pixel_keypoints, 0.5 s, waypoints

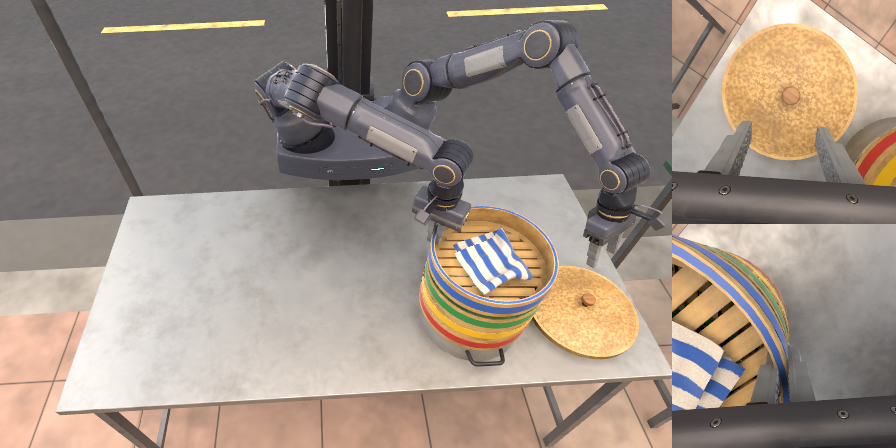R 225 29 1023, 3 66 76, -84 -39 37, 7. L 619 71 1042, 17 78 61, -84 43 -32, 61. Base. Camera 1796, -2 -65 -76

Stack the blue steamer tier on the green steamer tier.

R605467503600523505593518502 L774483500752556500774532500 B500500500
